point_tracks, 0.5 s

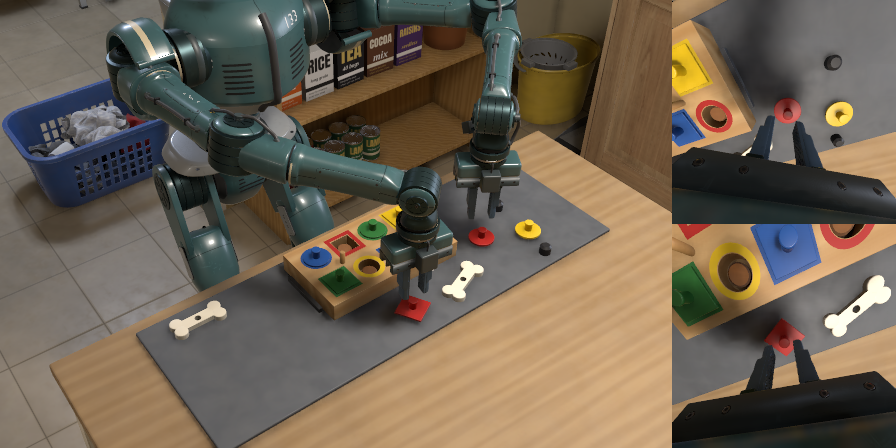R 132 108 1421, 2 76 65, 90 -29 31, 27. L 269 -25 1547, 1 76 65, 100 -4 2, 27. Base. Camera 1073, -2 -76 -65
0: (416.1, 234.0, 1.342)
1: (400.6, 291.2, 1.414)
2: (424.7, 282.5, 1.428)
10: (487.3, 157.1, 1.469)
11: (492.9, 209.3, 1.548)
12: (467.8, 210.2, 1.547)
base: (0.000, 0.000, 0.000)

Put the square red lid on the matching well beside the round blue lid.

0: (415.8, 237.8, 1.348)
1: (400.5, 294.6, 1.419)
2: (424.5, 285.9, 1.434)
10: (489.3, 167.8, 1.486)
11: (495.2, 218.9, 1.564)
12: (470.4, 220.0, 1.563)
